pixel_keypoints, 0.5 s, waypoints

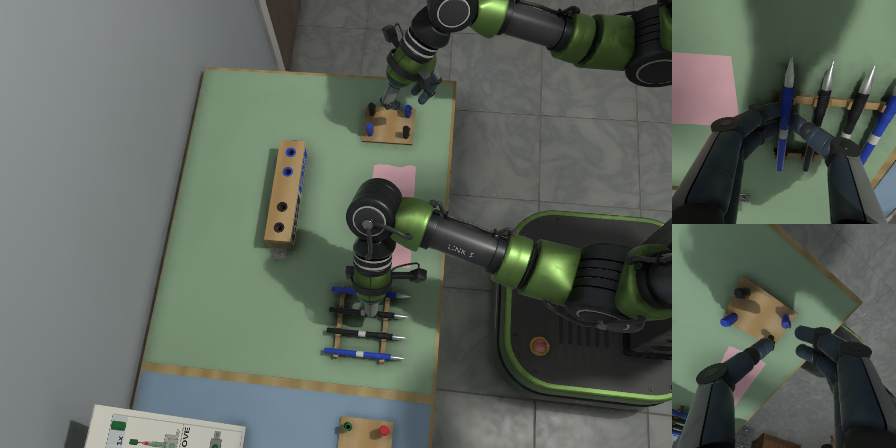R 135 -229 1203, 8 34 94, 84 -54 12, 24, tips 0 -21 145, 12 20 146, -12 20 146. L 68 120 1151, 9 34 94, -12 94 -33, 4, tips 0 12 145, 12 -10 147, -12 -9 146. Base. Camera 1145, -9 -34 -94

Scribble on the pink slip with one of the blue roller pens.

R574260507t500500500i500500500m500500500 L541567483537602486538586485t500485493i500512495m500511495 B500500500
